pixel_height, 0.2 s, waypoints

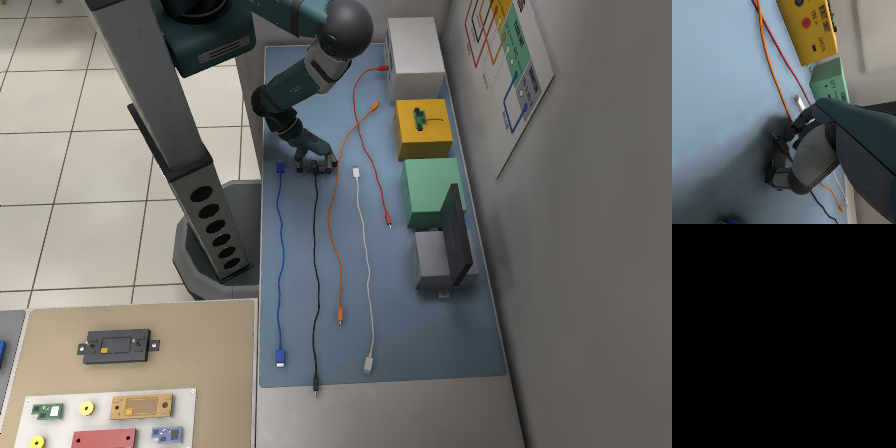R -37 1078 713, -2 91 -40, 100 0 -5, 13, tips 18 27 106, 17 67 107, 6 44 74. Base. Camera 1076, 1 88 47, 100 -1 0

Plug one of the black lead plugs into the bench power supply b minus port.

R315174000500500500493t500505500i501496500m500500500 B500500500
